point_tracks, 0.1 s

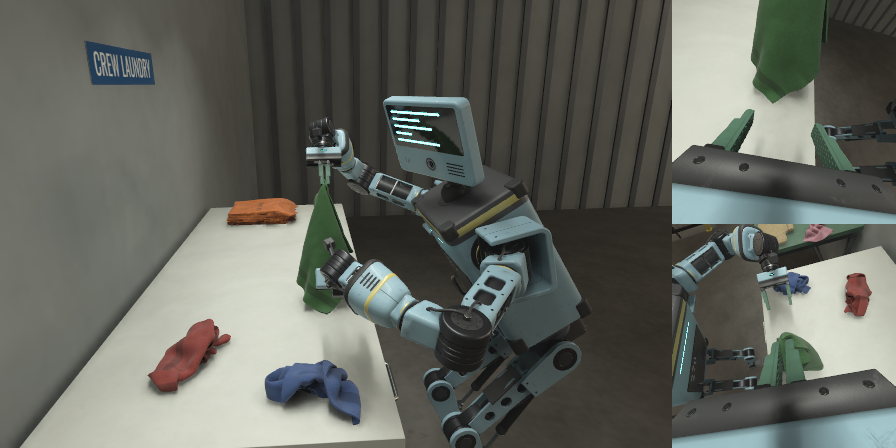R -34 -128 1404, 5 88 -47, -100 3 -5, 7. L 1 167 1232, -4 31 95, 100 -3 5, 80. Base. Camera 1489, -2 -96 -29
0: (322.4, 150.4, 1.460)
1: (328.3, 181.6, 1.404)
2: (319.7, 181.8, 1.403)
10: (337.4, 275.8, 1.118)
11: (354.0, 283.9, 1.234)
12: (317.1, 285.3, 1.229)
base: (0.000, 0.000, 0.000)

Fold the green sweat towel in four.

0: (322.4, 150.4, 1.460)
1: (328.1, 181.5, 1.404)
2: (319.9, 181.8, 1.403)
